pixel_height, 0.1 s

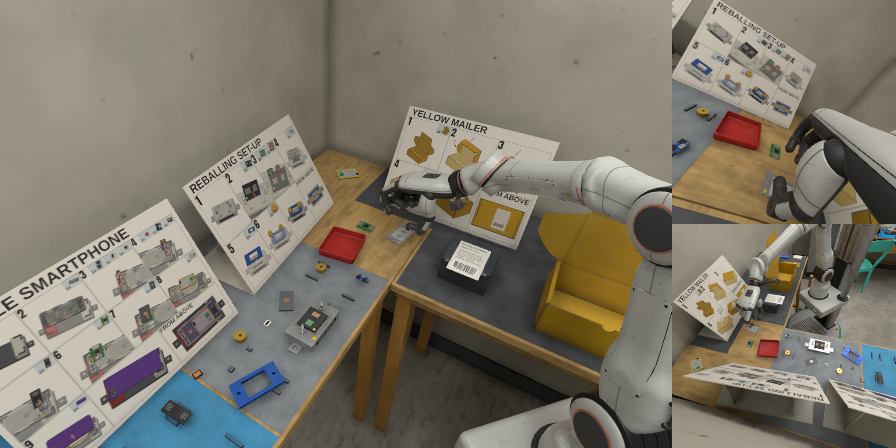R 183 684 853, -27 96 7, -74 -25 62, 29, tips 23 31 155, 23 102 157, 9 62 105, -14 57 94, -30 55 85. Camera 752, 1 63 77, 100 -2 0

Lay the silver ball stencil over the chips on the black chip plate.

R401220052488500489499t500500500i500500500m500500500r500500500l500500500
